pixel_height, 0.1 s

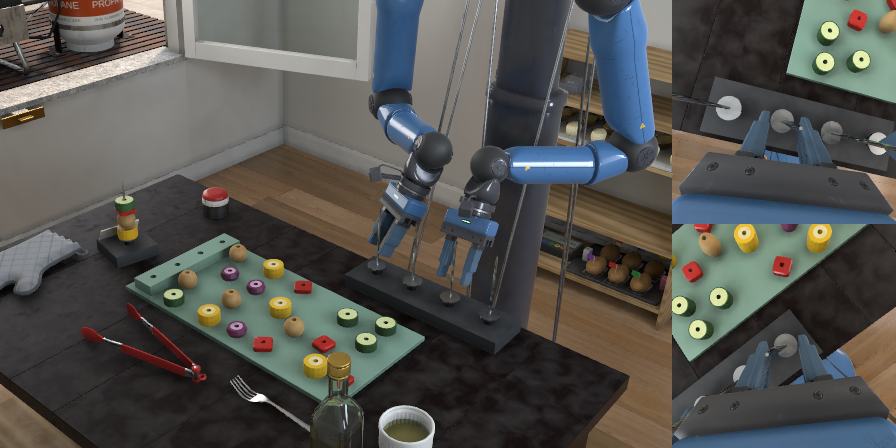R 115 900 1545, -43 88 -18, -38 0 92, 40. L 252 900 1434, -28 88 -38, -81 0 58, 40. Base. Camera 993, 1 48 88, 100 -2 0

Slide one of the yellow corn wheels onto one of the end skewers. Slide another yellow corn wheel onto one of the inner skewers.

R380239105500500500515 L454268108500500500511 B500500500
